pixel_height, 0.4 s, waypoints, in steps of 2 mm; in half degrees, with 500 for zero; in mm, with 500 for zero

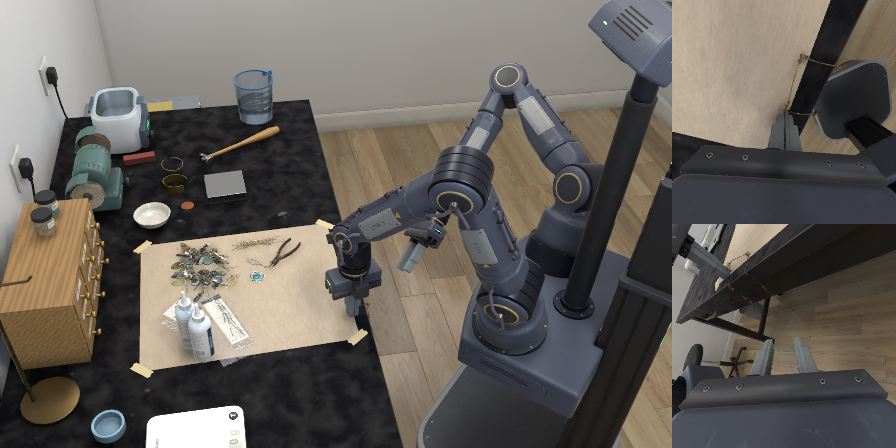R 181 1197 1246, -51 56 -65, -34 56 75, 30. L 47 1143 1051, 0 100 -1, 91 0 41, 0. Camera 1936, 1 65 76, 100 -1 0

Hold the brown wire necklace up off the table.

R390295335479470536500 L351310395500500500500
